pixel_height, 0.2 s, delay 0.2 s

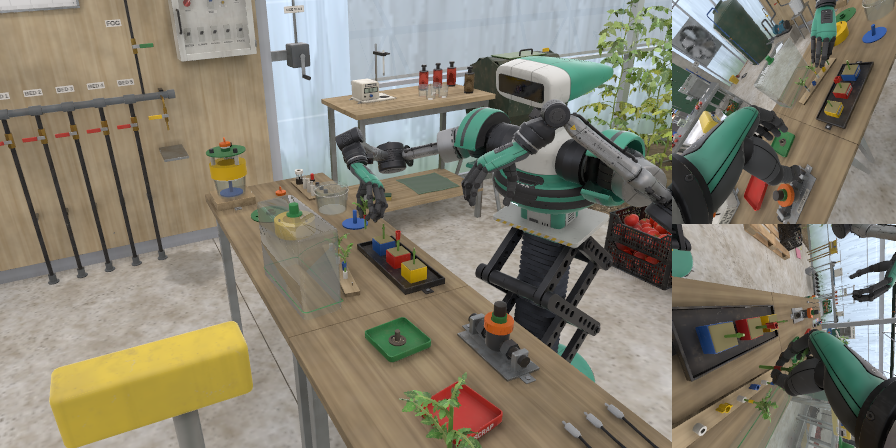R 46 600 1360, -32 85 -42, 80 1 -60, 21, tips 23 39 123, 22 58 125, 4 93 125, -12 94 122, -27 93 108. L 314 464 1106, -6 100 -4, 98 5 -19, 58, tips 15 -10 124, 21 -83 126, 4 -83 126, -12 -84 122, -28 -85 109. Base. Camera 743, -2 42 91, 100 5 0

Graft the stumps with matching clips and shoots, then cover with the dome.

R390212159499509499485t501506498i500495498m500500500r500500500l500501499 L488198279500500500499t500500500i500500500m500500500r500500500l500499500 B500500500
